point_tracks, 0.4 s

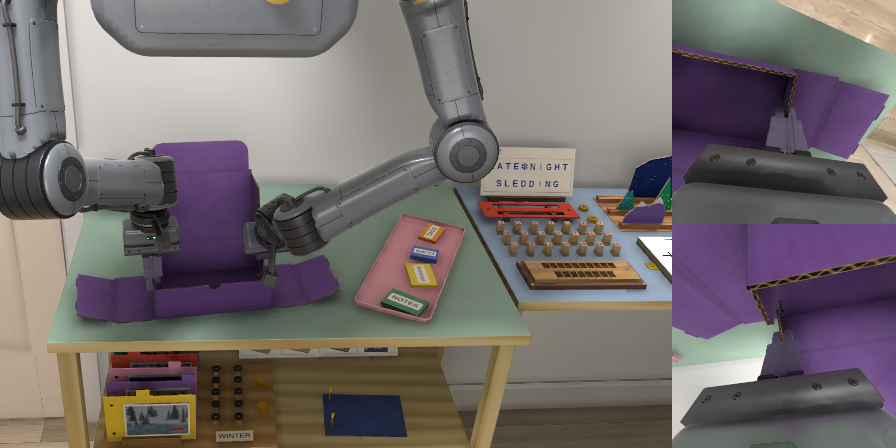R -144 54 1495, -24 30 92, -96 7 -27, 2. L -335 105 1409, -7 87 49, -96 7 -27, 3. Base. Camera 870, 8 -86 -50
0: (271.0, 232.8, 1.384)
1: (266.7, 250.1, 1.498)
2: (255.5, 251.0, 1.492)
10: (149.4, 223.5, 1.350)
11: (145.9, 280.7, 1.406)
12: (158.7, 279.5, 1.412)
base: (0.000, 0.000, 0.000)

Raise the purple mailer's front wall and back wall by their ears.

0: (273.4, 258.5, 1.375)
1: (267.3, 259.6, 1.493)
2: (254.8, 260.7, 1.486)
10: (149.9, 232.1, 1.335)
11: (144.8, 280.5, 1.410)
12: (158.3, 279.3, 1.417)
